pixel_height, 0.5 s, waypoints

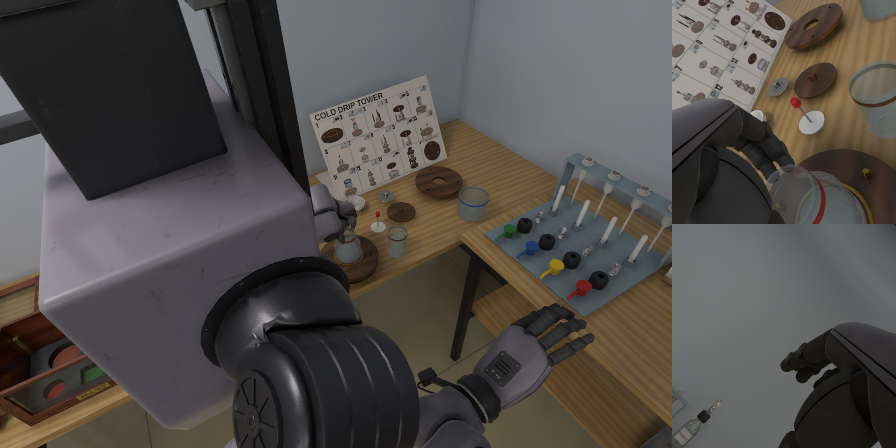R 265 586 315, 80 49 34, 35 -84 41, 96, tips 15 -12 123, 26 105 124, 5 106 125, -16 106 122, -40 102 103. L -47 801 805, 1 100 -2, -38 -1 -93, 44, tips 15 -17 124, 23 -76 125, 5 -76 125, -12 -43 56, -28 -40 51. Base. Camera 925, -7 69 72, 100 10 0

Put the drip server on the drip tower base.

R543344339500500500500 L345234116500500500485t502478496i499511498m500510498r500500500l500500500 B500500500
